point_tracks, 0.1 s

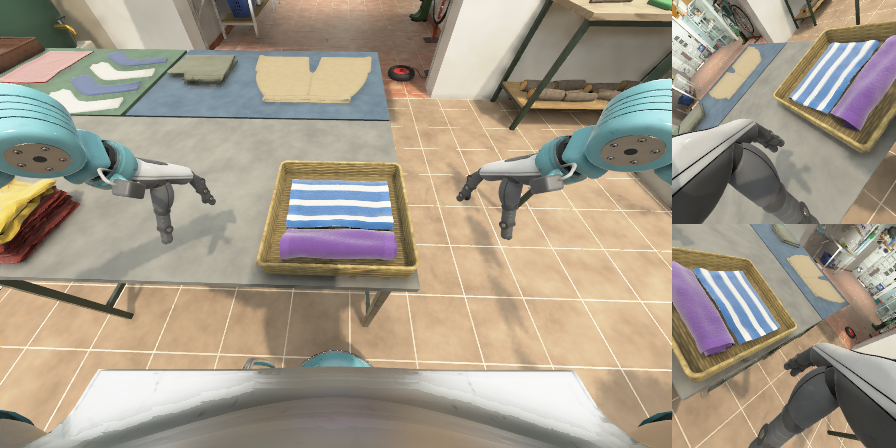R 288 -22 439, 6 73 68, -24 -65 72, 96, tips 15 -12 123, 21 106 124, 4 106 125. L -283 -15 434, -5 73 68, -22 66 -72, 96, tips 15 12 123, 21 -104 125, 4 -106 126. Base. Head 0 56. Camera 1330, 0 -56 -83
0: (511.5, 154.1, 0.357)
1: (505.5, 231.7, 0.397)
2: (462.7, 195.0, 0.481)
3: (0.015, -0.012, 0.123)
4: (0.021, 0.106, 0.124)
5: (0.004, 0.106, 0.125)
10: (159.1, 157.6, 0.353)
11: (166.2, 236.1, 0.392)
12: (207.9, 198.0, 0.476)
13: (0.015, 0.012, 0.123)
14: (0.021, -0.104, 0.125)
15: (0.004, -0.106, 0.126)
base: (0.000, 0.000, 0.000)
head: (0.001, 0.979)

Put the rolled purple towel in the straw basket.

0: (513.6, 154.4, 0.358)
1: (508.2, 232.2, 0.396)
2: (464.7, 195.7, 0.480)
3: (0.016, -0.012, 0.123)
10: (156.6, 158.0, 0.352)
11: (163.4, 236.5, 0.392)
12: (205.9, 198.5, 0.476)
13: (0.015, 0.013, 0.124)
14: (0.021, -0.106, 0.125)
15: (0.004, -0.106, 0.125)
head: (0.003, 0.977)
